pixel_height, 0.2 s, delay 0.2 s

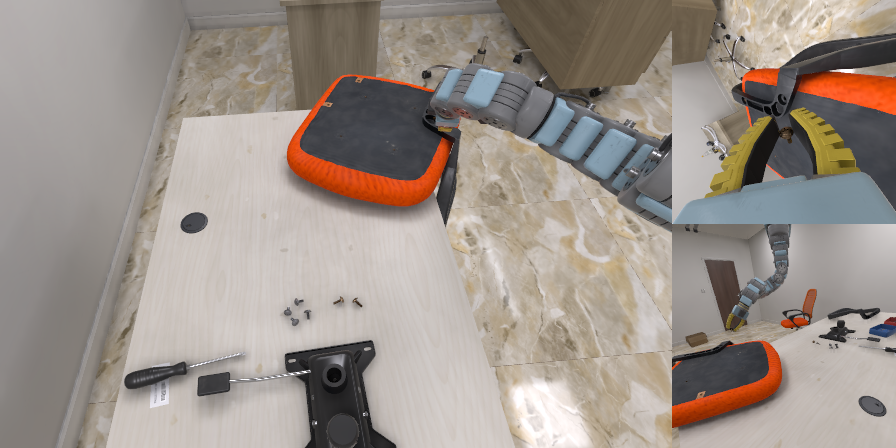R 273 678 890, 17 76 63, -12 65 -75, 16. Base. Camera 854, -1 78 63, 100 2 0

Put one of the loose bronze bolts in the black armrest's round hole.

R444110182501474456497 B500500500
